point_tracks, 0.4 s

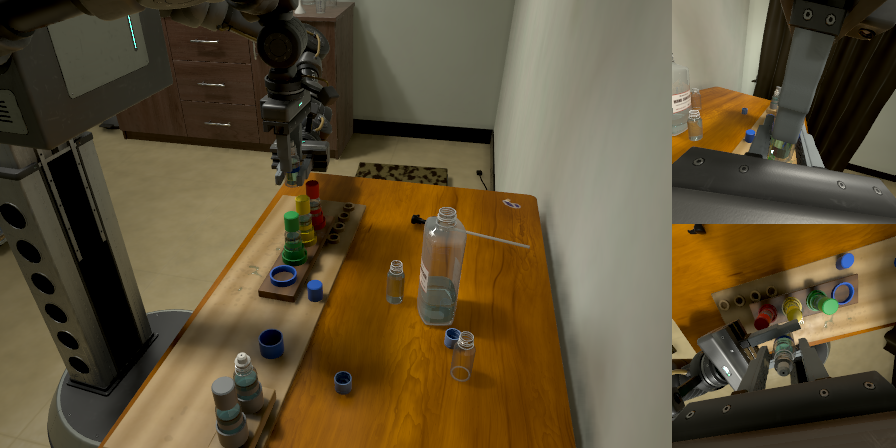R -82 -119 915, 2 83 55, -30 53 -79, 41. L -84 -84 916, -14 55 -83, -99 -7 12, 29. Base. Camera 590, -2 -84 -55
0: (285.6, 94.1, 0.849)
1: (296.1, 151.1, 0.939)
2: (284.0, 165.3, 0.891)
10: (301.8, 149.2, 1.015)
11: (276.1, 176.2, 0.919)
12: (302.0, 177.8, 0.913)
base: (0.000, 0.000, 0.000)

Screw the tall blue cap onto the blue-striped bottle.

0: (283.4, 60.8, 0.817)
1: (294.3, 123.0, 0.908)
2: (282.1, 136.2, 0.859)
10: (301.7, 149.0, 1.015)
11: (278.4, 176.2, 0.918)
12: (299.4, 177.4, 0.913)
